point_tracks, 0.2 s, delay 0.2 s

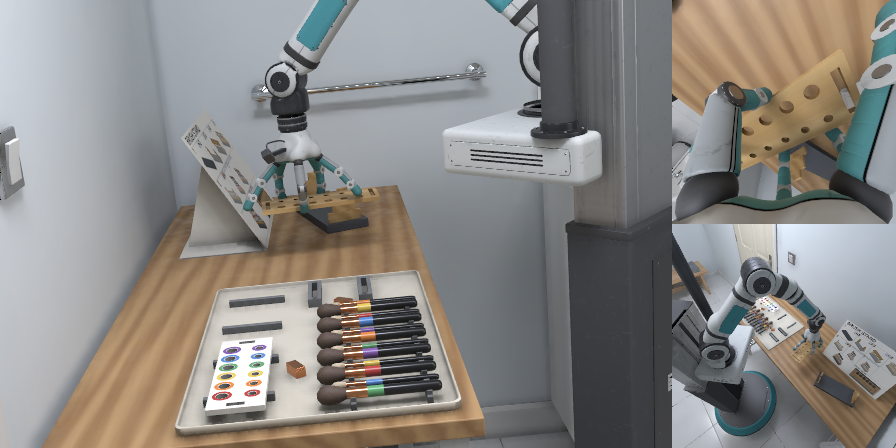R -68 -47 1923, 12 96 26, -9 -25 96, 97, tips 0 -36 148, 112 -36 129, 38 54 147, -39 55 147, -110 -36 130. Base. Camera 571, -10 -96 -26
0: (294.2, 143.0, 1.892)
1: (303.5, 207.0, 1.867)
2: (300.6, 194.0, 1.979)
3: (0.000, -0.036, 0.148)
4: (0.112, -0.036, 0.129)
5: (0.038, 0.054, 0.147)
6: (-0.039, 0.055, 0.147)
7: (-0.110, -0.036, 0.130)
base: (0.000, 0.000, 0.000)

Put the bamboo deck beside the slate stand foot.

0: (298.4, 129.7, 1.995)
1: (297.3, 190.5, 1.983)
2: (315.2, 177.9, 2.073)
3: (0.000, -0.016, 0.141)
5: (0.030, 0.038, 0.147)
6: (-0.031, 0.038, 0.147)
7: (-0.112, -0.036, 0.130)
